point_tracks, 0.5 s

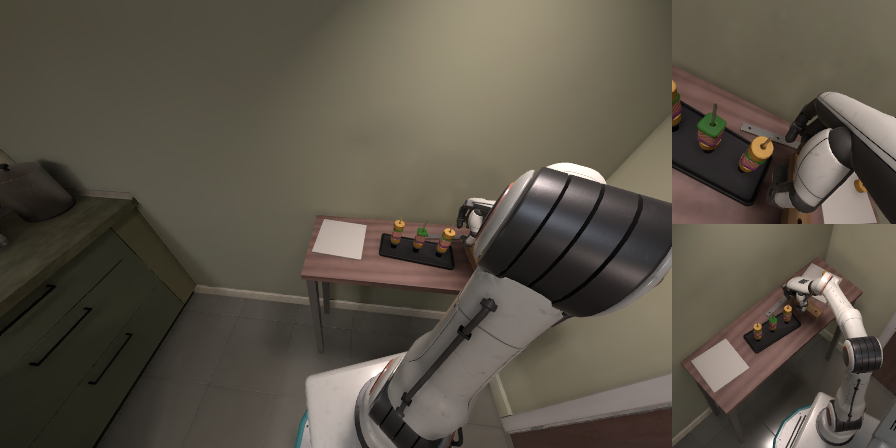R 433 37 782, -9 71 69, 23 -66 71, 25, tips 23 34 154, 23 100 156, 9 61 99, -14 58 85, -31 57 77. Base. Camera 683, 0 -73 -68
0: (477.4, 207.4, 0.699)
1: (460.2, 238.2, 0.766)
2: (458.1, 229.2, 0.798)
3: (0.023, 0.034, 0.154)
4: (0.023, 0.100, 0.156)
5: (0.009, 0.061, 0.099)
6: (-0.014, 0.058, 0.085)
7: (-0.031, 0.057, 0.077)
base: (0.000, 0.000, 0.000)

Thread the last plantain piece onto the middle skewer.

0: (511.2, 210.9, 0.719)
1: (491.4, 240.6, 0.786)
2: (488.2, 231.5, 0.819)
3: (0.023, 0.032, 0.155)
5: (0.009, 0.062, 0.105)
6: (-0.014, 0.057, 0.094)
7: (-0.030, 0.056, 0.082)
